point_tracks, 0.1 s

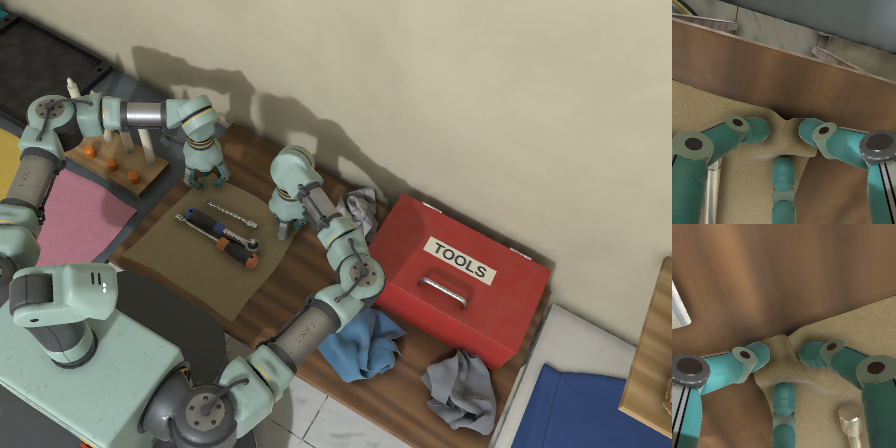R -114 4 1411, -11 51 86, -96 17 -22, 29, tips 0 -21 146, 19 11 146, -21 12 147. L -319 -110 1456, -10 51 85, -26 -84 47, 29, tips 0 22 146, 19 -11 147, -21 -13 147. Base. Camera 1232, 10 -51 -85
0: (289.6, 197.5, 1.309)
1: (297.6, 223.0, 1.417)
2: (277.6, 226.4, 1.406)
3: (0.000, -0.021, 0.146)
4: (0.019, 0.011, 0.146)
5: (-0.021, 0.012, 0.147)
10: (201.4, 148.1, 1.353)
11: (204.5, 170.4, 1.467)
12: (207.6, 186.3, 1.444)
13: (0.000, 0.022, 0.146)
14: (0.019, -0.011, 0.147)
15: (-0.021, -0.013, 0.147)
base: (0.000, 0.000, 0.000)

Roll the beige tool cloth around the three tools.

0: (289.6, 197.8, 1.310)
1: (296.2, 223.8, 1.417)
2: (279.8, 226.7, 1.408)
3: (0.000, -0.016, 0.146)
4: (0.015, 0.008, 0.146)
5: (-0.017, 0.010, 0.147)
10: (201.3, 148.5, 1.355)
11: (204.5, 172.3, 1.466)
12: (206.9, 184.9, 1.448)
13: (0.000, 0.018, 0.146)
14: (0.015, -0.008, 0.146)
15: (-0.016, -0.009, 0.146)
